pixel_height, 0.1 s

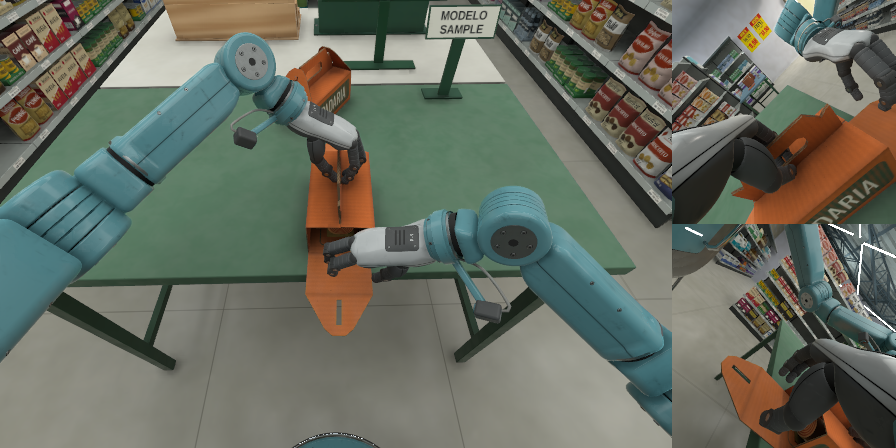R 31 415 225, -30 94 17, -95 -31 6, 55, tips 15 11 125, 21 81 126, 4 80 125. L 5 376 393, 11 99 1, -99 11 1, 3, tips 16 -41 122, 21 -58 124, 4 -60 124. Base. Head 0 53. Camera 466, 0 79 61, 100 0 0

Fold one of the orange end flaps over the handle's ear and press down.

R363279052499500519494t500505499i500495499m500498499 L337177086500500501497t500497499i500504500m500502499 B500500500
